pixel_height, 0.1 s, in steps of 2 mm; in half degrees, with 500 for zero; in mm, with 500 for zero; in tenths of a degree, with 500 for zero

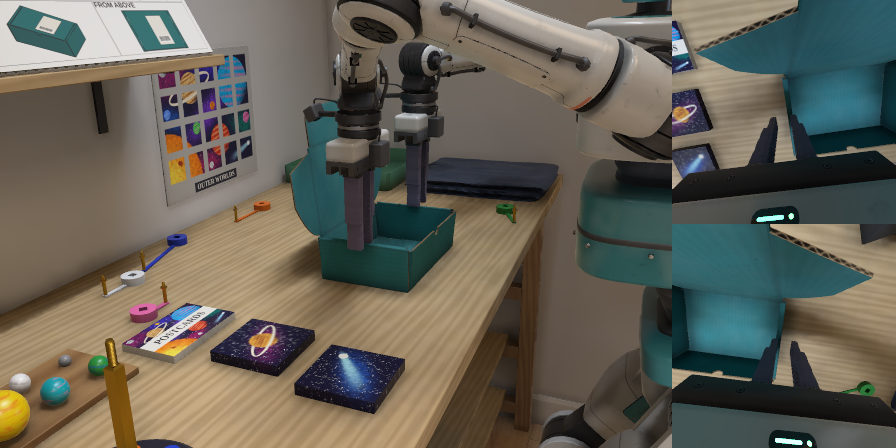R 144 330 1172, -2 100 0, 46 1 89, 24. L 26 330 946, -1 100 2, 46 -1 89, 24. Base. Camera 1216, -1 31 95, 100 4 0

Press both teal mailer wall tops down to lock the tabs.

R416199441500500498501 L359241441498500499501 B500500500
